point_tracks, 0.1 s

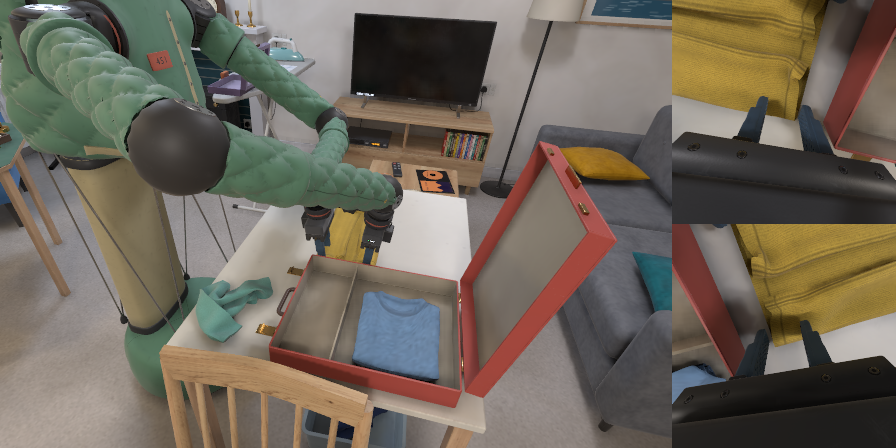R 87 86 999, -11 75 65, 26 -61 75, 41. L -32 66 1018, 9 78 62, -24 62 -75, 40. Base. Camera 668, 3 -82 -57
0: (375.7, 221.4, 0.920)
1: (365.2, 263.0, 0.976)
2: (369.5, 247.6, 1.022)
10: (317.9, 212.1, 0.943)
11: (320.2, 254.8, 0.996)
12: (325.9, 239.9, 1.040)
base: (0.000, 0.000, 0.000)

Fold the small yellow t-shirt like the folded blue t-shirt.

0: (374.1, 225.2, 0.927)
1: (364.7, 266.6, 0.983)
2: (369.0, 251.2, 1.028)
10: (318.5, 216.6, 0.949)
11: (320.0, 258.9, 1.001)
12: (325.7, 244.1, 1.046)
